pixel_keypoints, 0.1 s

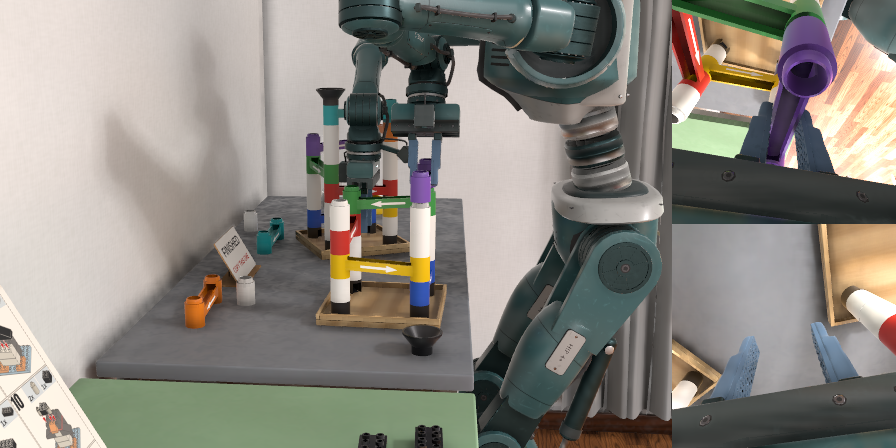R 52 -3 1704, 1 98 22, -17 22 -96, 52. L 145 -75 1506, -4 99 -11, 99 2 -17, 23. Base. Camera 486, -1 -98 -22

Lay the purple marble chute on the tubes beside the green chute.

R527401500529490500524503500 L589328501592435502580435499 B500500500
